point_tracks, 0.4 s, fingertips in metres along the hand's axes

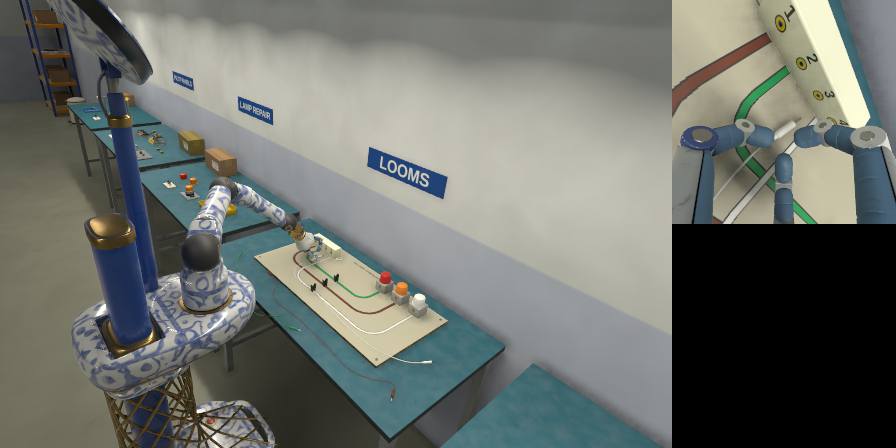R -91 136 1867, 43 57 70, 86 -1 -51, 22, tips 0 -19 133, 16 10 133, -17 10 133. Base. Camera 1022, 6 -89 -46
0: (302.4, 238.5, 1.783)
1: (311.2, 252.7, 1.878)
2: (318.9, 252.9, 1.856)
3 thumb: (0.000, -0.019, 0.133)
4 index: (0.016, 0.010, 0.133)
5 middle: (-0.017, 0.010, 0.133)
base: (0.000, 0.000, 0.000)

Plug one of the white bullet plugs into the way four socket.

0: (297.6, 234.9, 1.794)
1: (307.8, 251.4, 1.879)
2: (314.2, 252.7, 1.850)
3 thumb: (0.000, -0.018, 0.133)
4 index: (0.017, 0.010, 0.133)
5 middle: (-0.017, 0.009, 0.133)
